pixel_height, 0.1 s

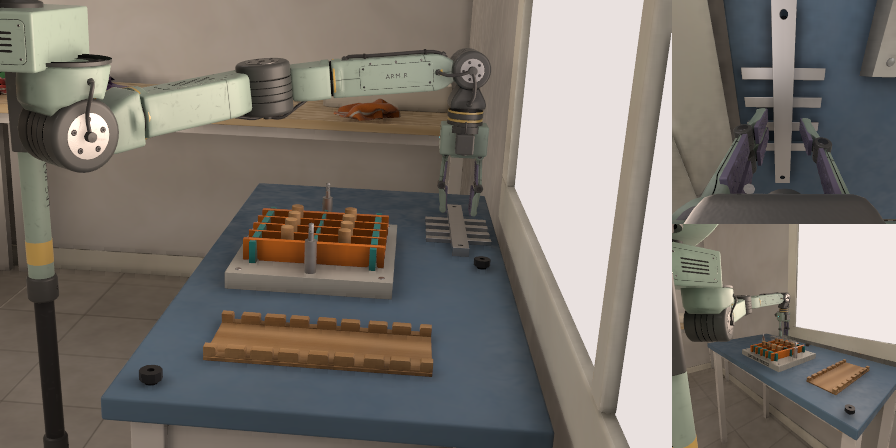R 241 411 1526, 0 100 0, -100 0 8, 41. Base. Camera 468, 1 29 96, 100 -4 0

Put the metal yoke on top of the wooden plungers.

R458206049500500500500 B500500500
